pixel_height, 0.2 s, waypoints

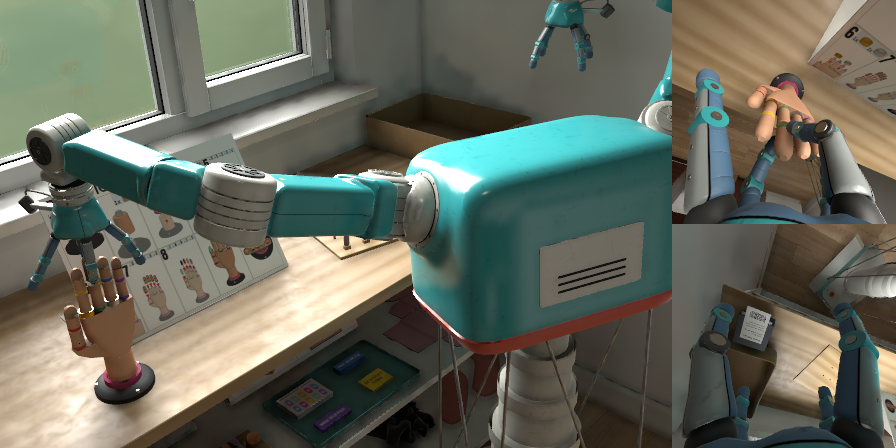R 468 469 1642, 0 100 0, -94 0 -35, 126, tips 0 -73 123, 72 0 123, 0 72 123, -72 0 123. L -415 570 993, -2 100 2, -44 -3 90, 12, tips 0 13 122, 85 0 118, 0 -12 122, -75 0 122. Base. Camera 797, -3 46 89, 100 7 0

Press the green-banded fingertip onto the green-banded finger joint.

R560058328 L090271226500500500488t500488493i500500500m500519489r500500500 B500500500
